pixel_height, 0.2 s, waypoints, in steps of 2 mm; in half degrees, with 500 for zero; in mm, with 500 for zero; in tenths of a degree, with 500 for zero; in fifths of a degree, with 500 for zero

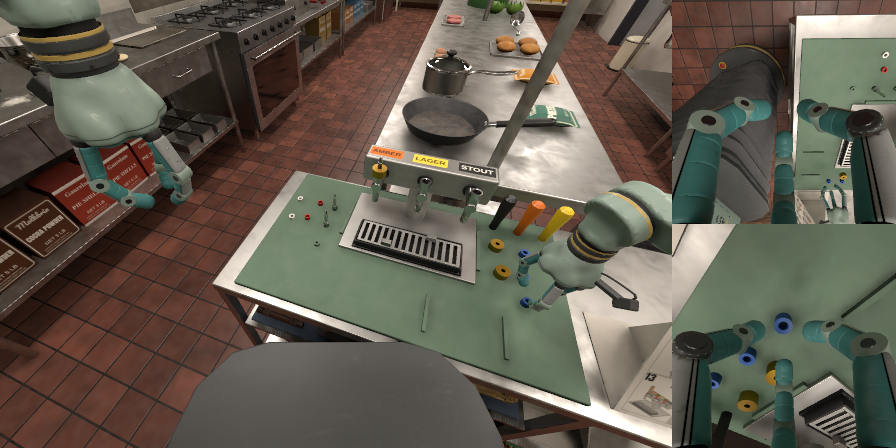R 421 520 273, 0 100 0, -100 0 9, 39, tips 0 -28 146, 23 14 146, -24 14 147. L -229 237 272, 0 100 0, -17 0 99, 28, tips 0 22 147, 19 -11 146, -19 -11 146. Base. Head 0 48. Camera 1384, 0 74 67, 100 0 0

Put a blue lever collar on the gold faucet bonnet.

R533294426500500500493t500504499i494496498m507496497 L162190573500500500499t500499500i500500500m500500500 B500500500
